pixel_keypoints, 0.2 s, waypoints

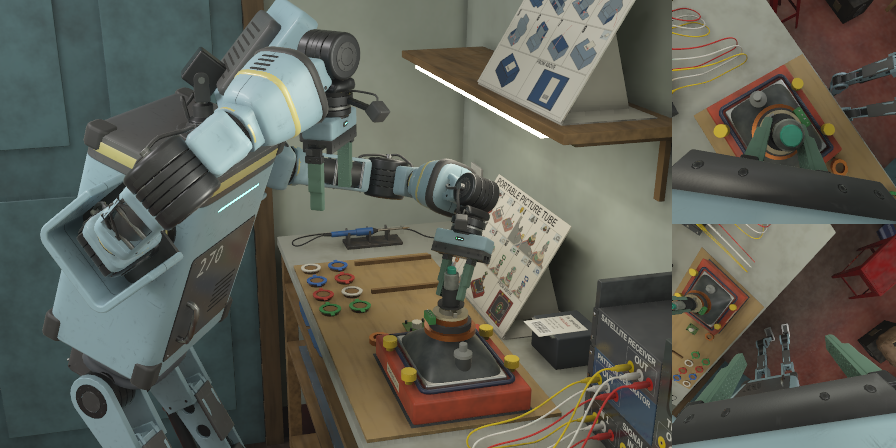R -7 -52 1312, 2 94 34, -34 33 -88, 110. L 230 137 1701, -26 96 -9, -83 -17 52, 35. Base. Camera 926, -2 -94 -34

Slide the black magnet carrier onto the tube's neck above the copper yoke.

L628514500598595502628606498
